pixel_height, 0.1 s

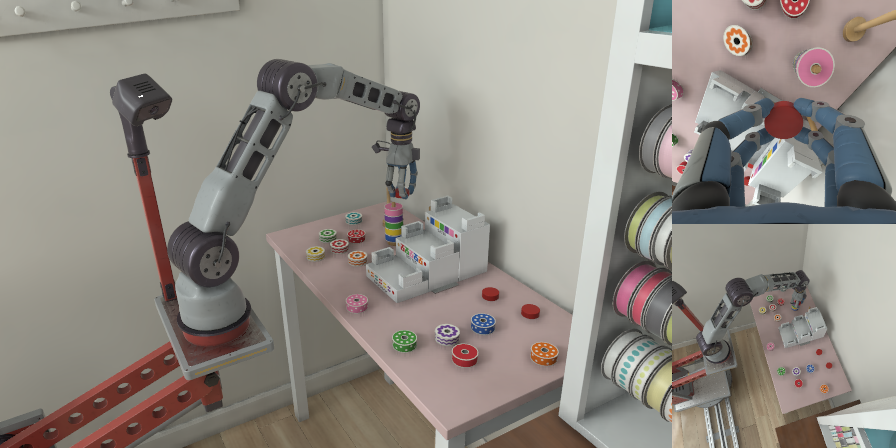R 150 653 1536, -1 100 0, 49 0 87, 21, tips 19 -18 145, 18 19 145, -18 18 145, -18 -18 145. Base. Camera 856, -3 44 90, 100 6 0

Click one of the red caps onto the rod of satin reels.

R396190187500505499485t498524488i503464479m503465480r503536480
